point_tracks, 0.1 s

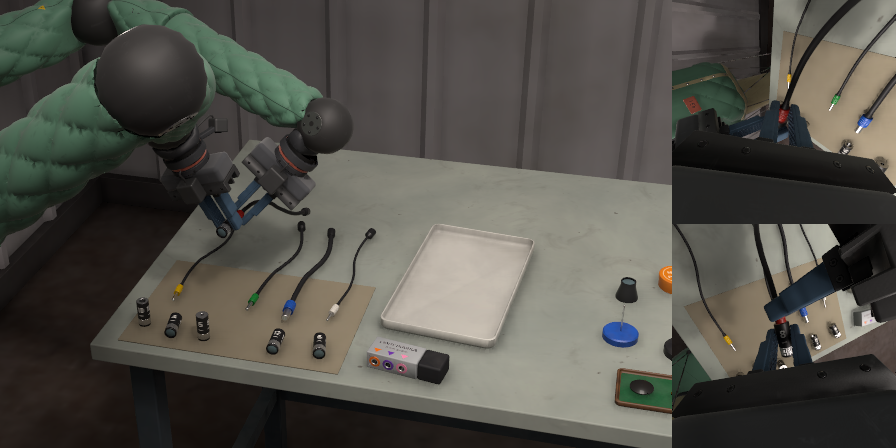R -174 -3 1804, 41 74 53, 86 -12 -50, 19. L -154 -19 1829, -66 65 39, 72 70 6, 14. Camera 1847, -1 -87 -50
0: (191.3, 163.9, 1.739)
1: (217.3, 222.4, 1.813)
2: (236.9, 219.6, 1.794)
10: (288.0, 162.4, 1.783)
11: (248.3, 218.6, 1.830)
12: (233.3, 204.0, 1.828)

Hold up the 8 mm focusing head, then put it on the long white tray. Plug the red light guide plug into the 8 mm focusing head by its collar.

0: (191.5, 163.6, 1.740)
1: (222.4, 221.3, 1.809)
2: (232.5, 219.8, 1.799)
10: (288.0, 162.1, 1.784)
11: (252.3, 222.2, 1.831)
12: (229.0, 199.5, 1.828)
